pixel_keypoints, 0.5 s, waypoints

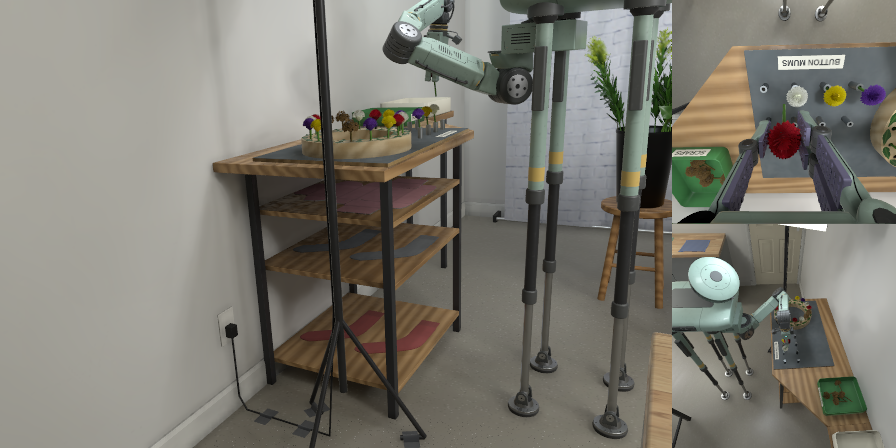R 348 -525 1995, -4 94 34, -51 27 -81, 33. Base. Camera 1130, -6 -96 -28

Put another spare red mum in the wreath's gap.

R570226418568284419562285422 B500500500
